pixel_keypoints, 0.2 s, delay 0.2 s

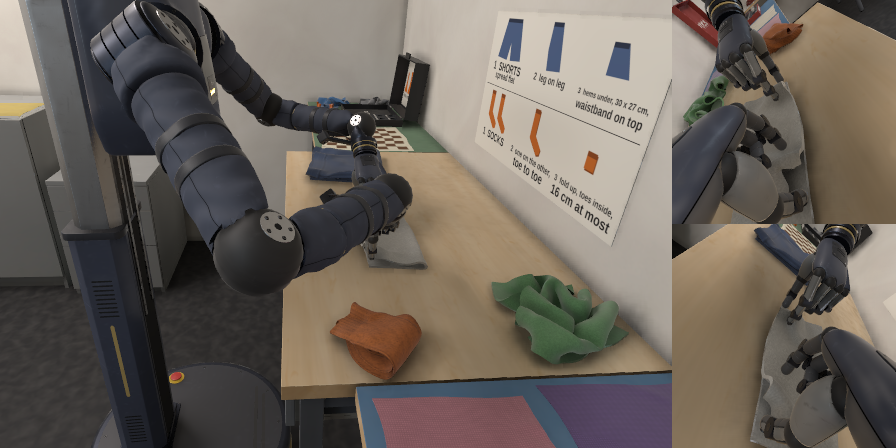R 75 40 930, -3 78 62, 6 -62 78, 31, tips 15 15 124, 15 79 125, 6 42 72, -10 40 65, -21 39 59. L 65 -33 1079, -1 97 25, -15 -25 96, 29, tips 15 -17 124, 15 -79 125, 6 -43 73, -10 -41 64, -21 -39 59. Base. Camera 624, 4 -89 -45

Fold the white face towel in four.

R539457491534538494534517489t500501500i500500500m500501501r500500501l500500501 L527401505523471508528479502t500501500i500501500m500500500r500501502l500500501 B500500500
